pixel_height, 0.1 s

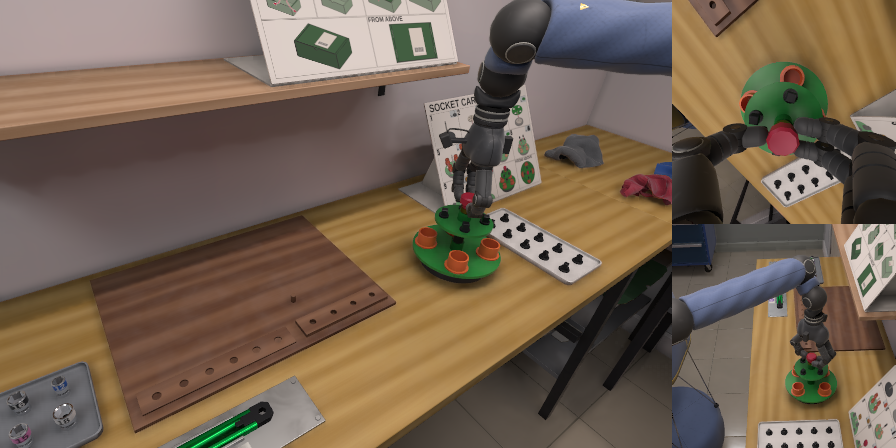R 296 428 732, 1 100 -1, 5 1 100, 27, tips 0 -29 157, 15 21 158, -15 21 159. Base. Camera 574, 3 55 83, 100 -6 0

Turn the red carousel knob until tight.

R468202154500500500508t500495500i500507501m500508501 B500500500
